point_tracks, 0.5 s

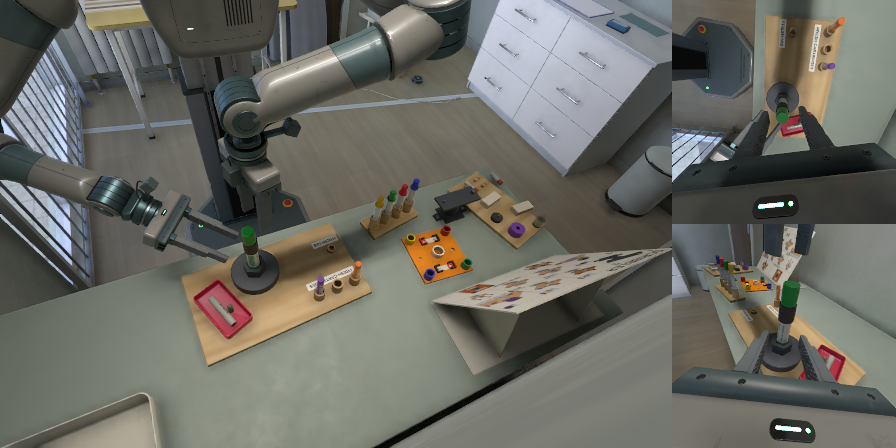R -252 51 846, 86 42 28, -19 78 -60, 55. L -164 -18 750, -9 60 79, 64 64 -42, 55. Base. Camera 847, 8 -60 -80
0: (175.8, 223.1, 0.812)
1: (232.4, 231.9, 0.868)
2: (220.6, 258.4, 0.823)
10: (249.5, 172.5, 0.655)
11: (265.4, 225.8, 0.734)
12: (245.5, 202.8, 0.766)
base: (0.000, 0.000, 0.000)

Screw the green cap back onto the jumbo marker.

0: (173.6, 222.1, 0.811)
1: (230.5, 231.0, 0.867)
2: (218.6, 257.5, 0.822)
10: (259.0, 163.9, 0.646)
11: (274.1, 218.6, 0.726)
12: (253.6, 195.5, 0.757)
